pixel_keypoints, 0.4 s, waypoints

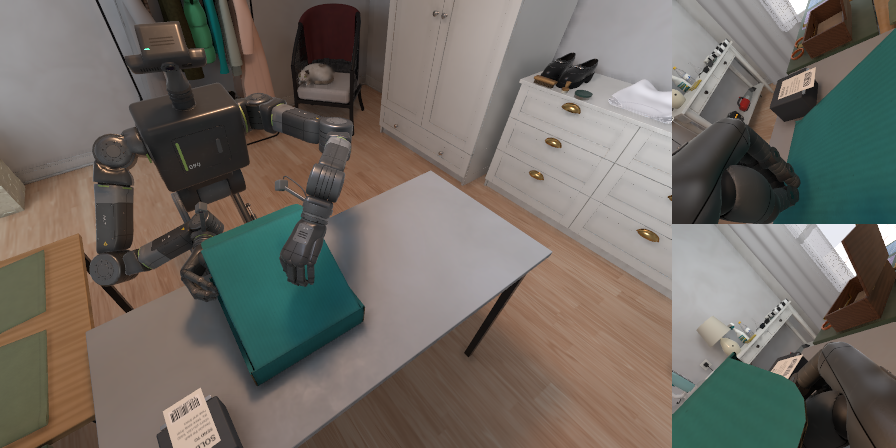R -285 152 758, 74 55 -38, -66 47 -59, 1, tips 15 35 124, 20 51 126, 4 51 124, -13 56 121, -27 49 109. L -91 118 732, -5 78 62, 43 -54 72, 0, tips 15 -41 125, 21 -51 126, 4 -50 125, -13 -51 122, -28 -52 110. Base. Camera 782, -1 -71 -71

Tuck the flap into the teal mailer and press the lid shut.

R351549500382591498377597503t500505499i500496498m500500500r500500500l500500500 L457523504461579504456587504t500497499i500504498m500501499r500499500l500500500 B500500500
